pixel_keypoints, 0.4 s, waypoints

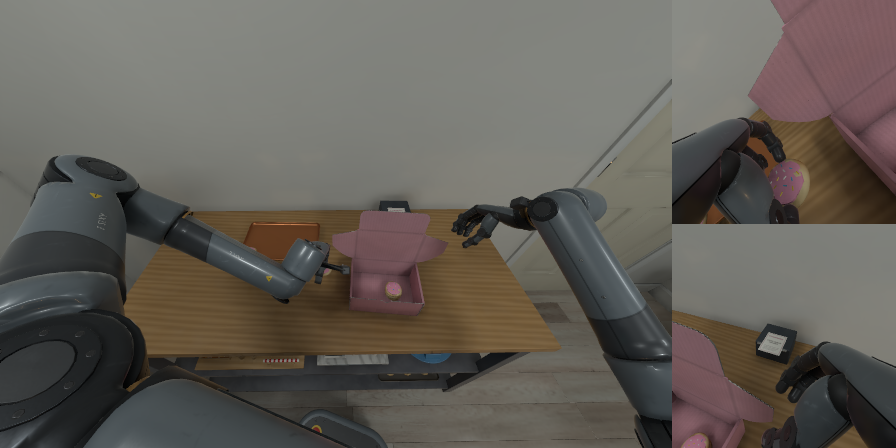R 345 32 608, -47 69 55, 4 -61 79, 40, tips 17 19 124, 26 75 125, 6 75 124, -15 75 121. L -44 137 688, -1 71 71, -7 71 -71, 30, tips 17 -15 108, 27 -78 109, 6 -45 63, -14 -43 56. Base. Head 18 45. Camera 696, 0 -71 -71

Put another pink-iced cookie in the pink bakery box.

R664467500631528495621505505t500500500i500500500m500500500r500500500 L531533488524577499529565479t501494499i499507498m500500500r500500500 B500500500
